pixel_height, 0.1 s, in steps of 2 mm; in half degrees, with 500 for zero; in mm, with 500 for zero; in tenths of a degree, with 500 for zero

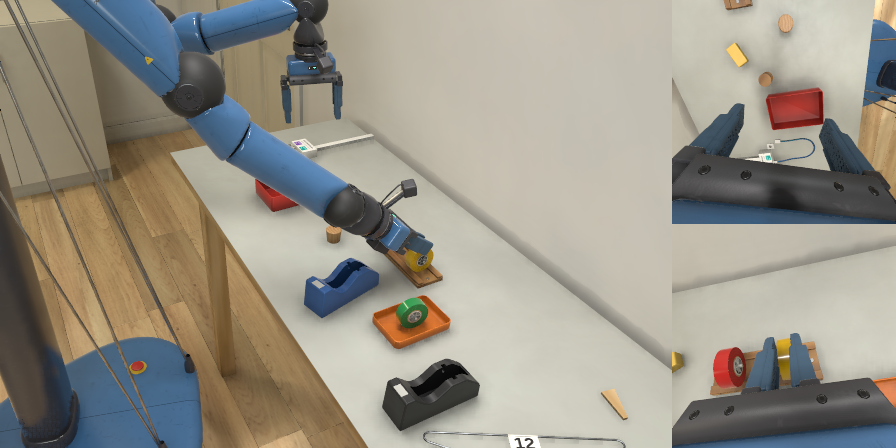R 183 708 996, 71 61 37, 47 0 -88, 18. L -36 544 1230, 4 100 -3, -98 3 -17, 94. Base. Camera 1578, 1 56 83, 100 -2 0

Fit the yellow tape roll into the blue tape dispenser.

R420243435500500500482 L312113517 B500500500
